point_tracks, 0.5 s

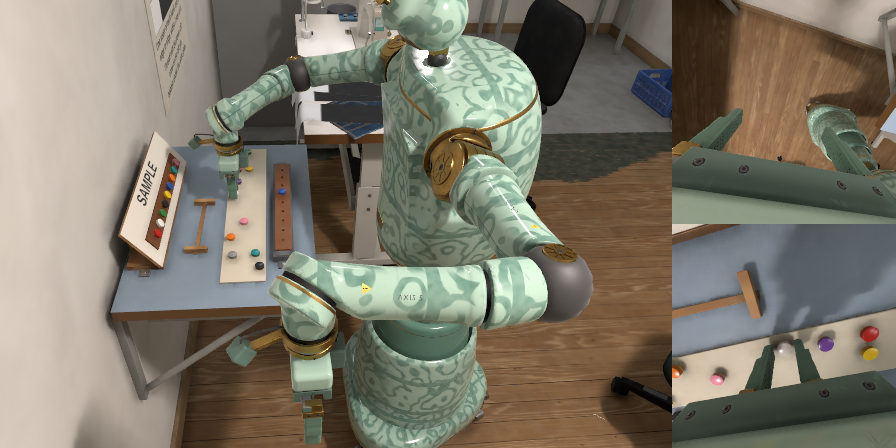R -265 -88 1399, -2 77 64, -9 -64 76, 28. L -37 234 743, -3 77 64, -12 -64 76, 110. Base. Camera 1712, 3 -77 -64
0: (227.8, 149.2, 1.322)
1: (232.1, 194.5, 1.381)
2: (233.1, 183.4, 1.418)
10: (307.9, 338.7, 0.666)
11: (304.2, 355.0, 0.792)
12: (312.1, 438.6, 0.693)
base: (0.000, 0.000, 0.000)

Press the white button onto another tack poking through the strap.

0: (228.2, 151.3, 1.326)
1: (232.6, 193.2, 1.395)
2: (233.1, 188.5, 1.411)
10: (308.1, 338.8, 0.666)
11: (304.3, 355.1, 0.792)
12: (312.2, 438.7, 0.693)
